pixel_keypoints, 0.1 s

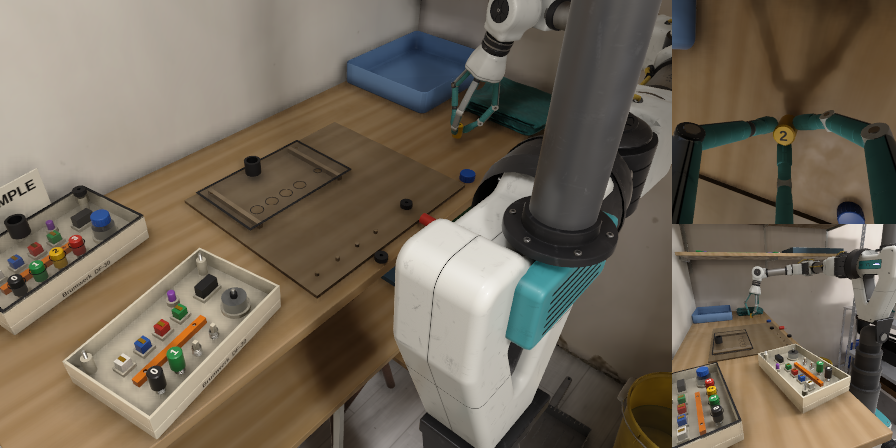R 281 -224 1315, -21 66 72, 45 72 -53, 18, tips 0 -14 199, 14 8 199, -13 8 200. Base. Camera 711, 0 -77 -64

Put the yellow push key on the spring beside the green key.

R609287487588349483594358489t500507498i491494497m509494497 B500500500
